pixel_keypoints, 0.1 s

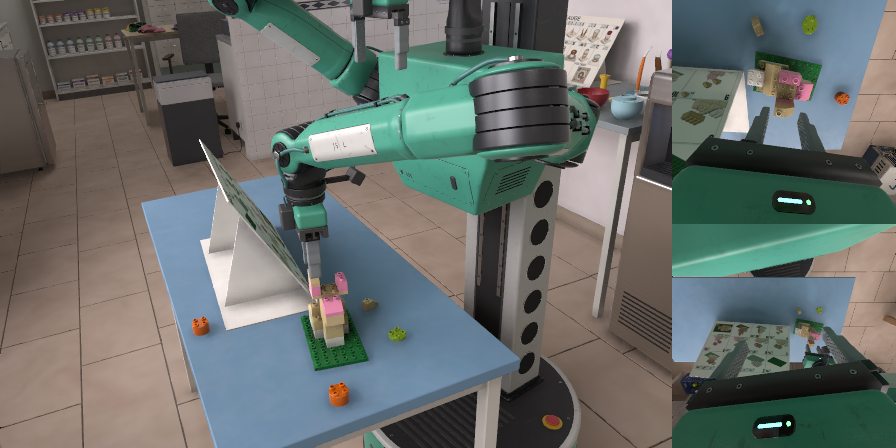R 79 -299 1027, 6 90 43, 55 33 -77, 110. L -41 68 977, 7 90 43, 22 41 -89, 42. Base. Camera 645, -6 -90 -43

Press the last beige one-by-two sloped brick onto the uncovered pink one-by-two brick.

R540148500 L478440505488546510479526500
